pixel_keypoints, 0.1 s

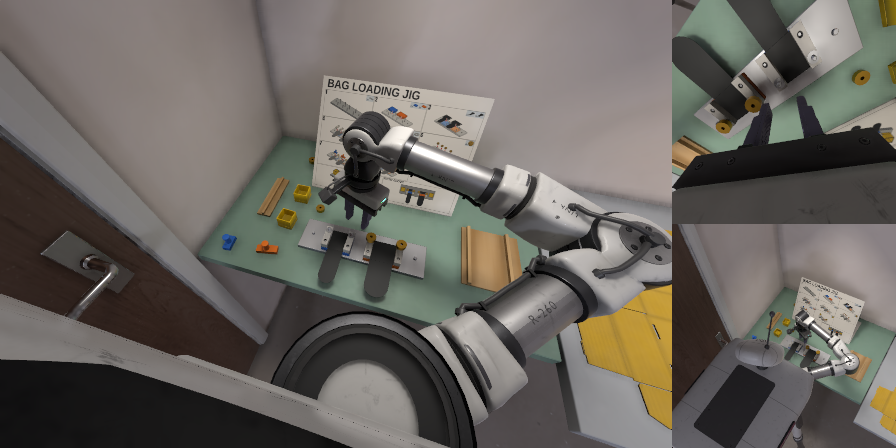R 51 -12 595, 0 60 80, -76 -53 39, 36. Base. Camera 1376, 0 -59 -81

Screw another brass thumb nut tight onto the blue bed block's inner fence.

R507420540516479542495470525 B500500500
